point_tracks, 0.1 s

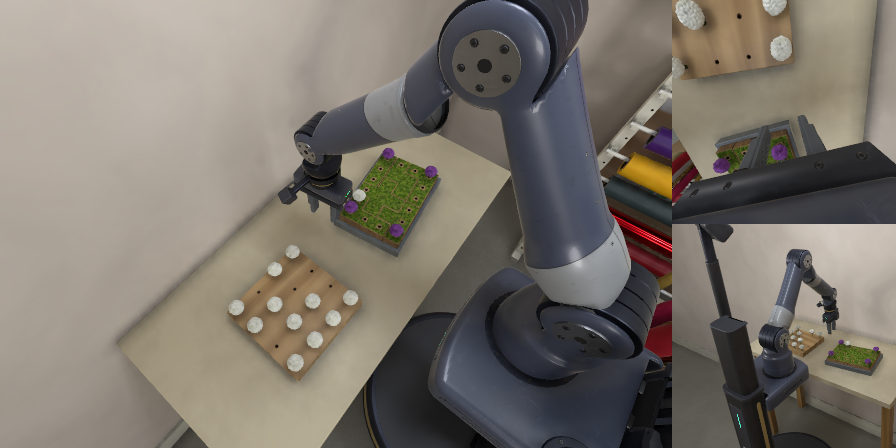R -25 -28 784, 0 51 86, -85 -45 27, 41. Base. Camera 770, -1 -52 -86
0: (321.6, 176.3, 0.681)
1: (335.4, 216.3, 0.776)
2: (312.1, 204.3, 0.792)
base: (0.000, 0.000, 0.000)

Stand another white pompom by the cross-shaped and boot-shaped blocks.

0: (298.8, 194.1, 0.663)
1: (315.6, 233.1, 0.757)
2: (292.2, 220.5, 0.774)
